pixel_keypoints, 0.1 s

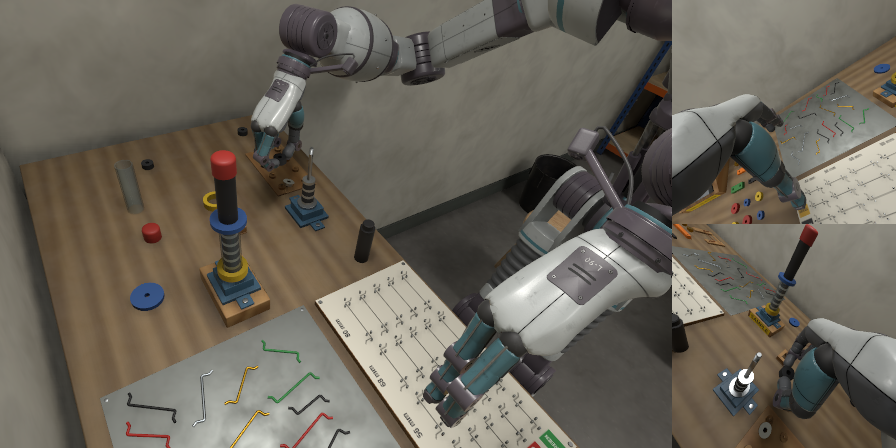R -114 -123 871, -6 74 67, -57 52 -63, 10, tips 24 36 133, 26 77 135, 9 55 81. L 160 140 443, -11 71 69, 83 -32 46, 119, tips 21 13 152, 30 -130 154, 6 -130 154. Base. Camera 644, 11 -71 -69

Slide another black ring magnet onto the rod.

R458297463461381463455387470t501505498i501495498m500500499 L707596500697660500607754499 B500500500
